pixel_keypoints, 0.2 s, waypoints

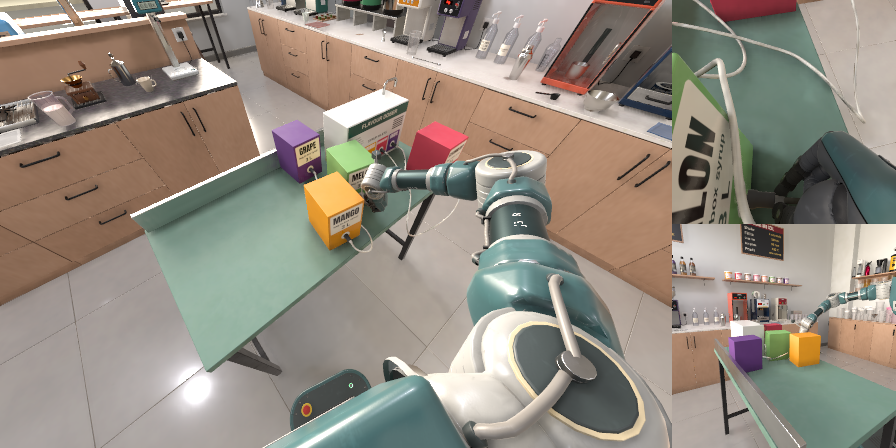R 114 -87 866, -48 18 86, 87 18 45, 0, tips 11 40 123, 16 57 126, 7 45 63, -10 42 56, -22 42 51. Base. Camera 690, 0 -61 -79

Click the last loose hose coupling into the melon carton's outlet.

R545446506522460505526462505t507529486i506468483m500500500r500500500l501500500 B500500499
